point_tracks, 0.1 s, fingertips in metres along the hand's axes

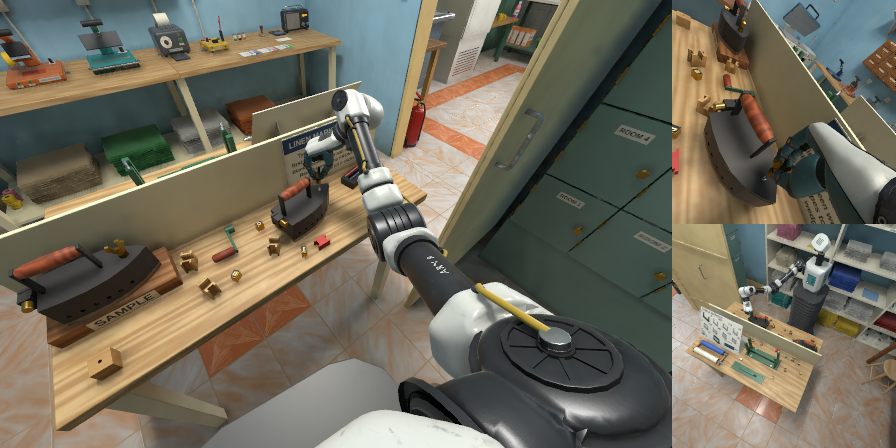R -54 -146 752, -9 65 75, -99 -16 1, 3, tips 15 37 124, 23 54 125, 6 55 125, -10 43 56, -22 42 51. Base. Head -29 47. Camera 613, 1 -66 -75
0: (318.7, 136.8, 0.662)
1: (320.7, 174.2, 0.752)
2: (313.0, 173.0, 0.753)
3 thumb: (0.015, 0.037, 0.124)
4 index: (0.023, 0.054, 0.125)
5 middle: (0.006, 0.055, 0.125)
6 ring: (-0.010, 0.043, 0.056)
7 little: (-0.022, 0.042, 0.051)
base: (0.000, 0.000, 0.000)
head: (-0.498, 0.822)

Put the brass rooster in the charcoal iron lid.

0: (319.2, 141.5, 0.672)
1: (320.5, 177.6, 0.763)
2: (313.9, 176.5, 0.763)
3 thumb: (0.017, 0.052, 0.119)
4 index: (0.022, 0.046, 0.122)
5 middle: (0.005, 0.047, 0.121)
7 little: (-0.021, 0.042, 0.051)
